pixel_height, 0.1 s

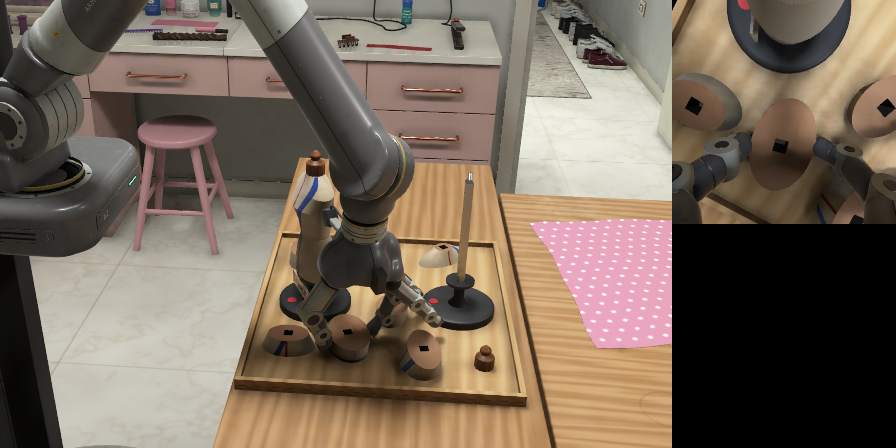R 30 683 993, -7 98 16, 91 0 41, 54, tips 0 -41 176, 30 120 161, 0 36 178, -30 120 161. Camera 722, 1 46 89, 100 -1 0

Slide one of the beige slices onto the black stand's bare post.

R352315061500501500485t500516497i500492506m500478494r500492506
